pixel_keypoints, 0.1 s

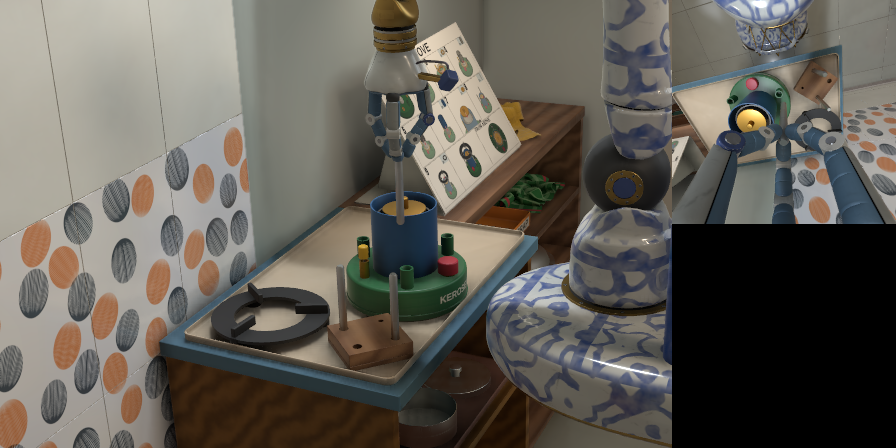R 90 -107 1603, 5 92 39, -94 17 -28, 6, tips 0 -11 146, 9 5 146, -11 6 146. Base. Camera 1610, -6 -92 -39

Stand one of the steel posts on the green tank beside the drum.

R576241522584358522572361522t500514492i481489487m518490488 B500500500
